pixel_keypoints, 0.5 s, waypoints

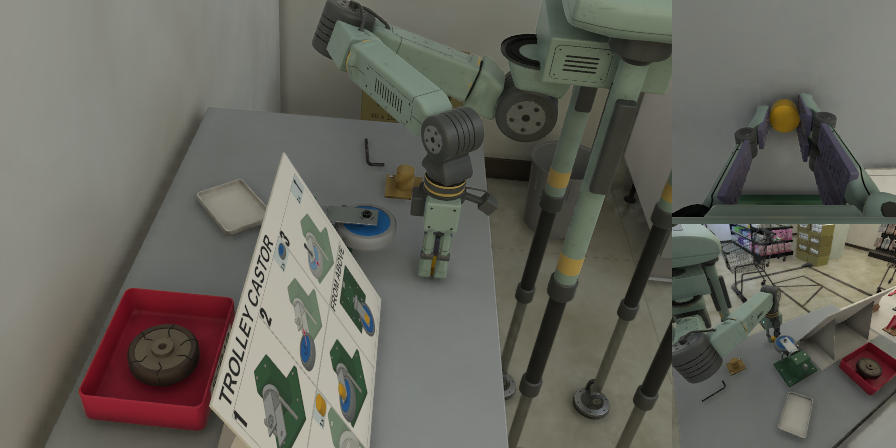R 161 59 1222, -3 78 63, -11 62 -77, 28. Base. Camera 1653, 3 -77 -63

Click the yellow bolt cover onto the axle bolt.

R593399456583484453583496470 B500500500
